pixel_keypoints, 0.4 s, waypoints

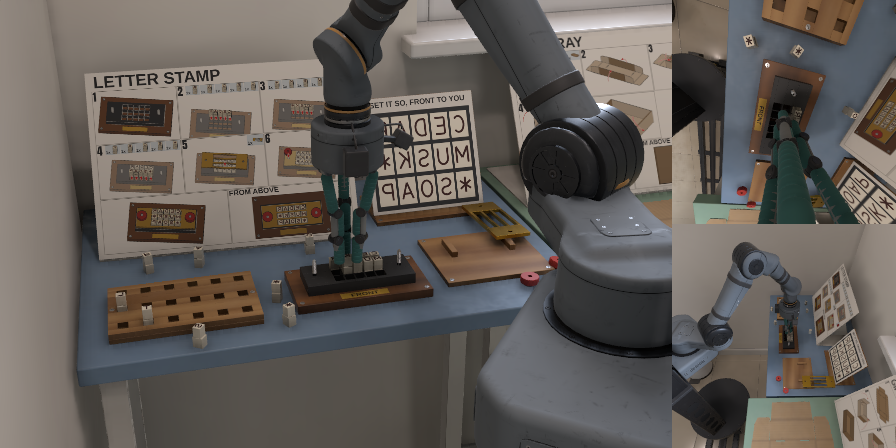R 16 41 1314, 0 91 42, -94 -14 32, 13. Base. Camera 658, -2 -90 -43

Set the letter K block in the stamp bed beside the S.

R510426500525544499495537501 B500500500
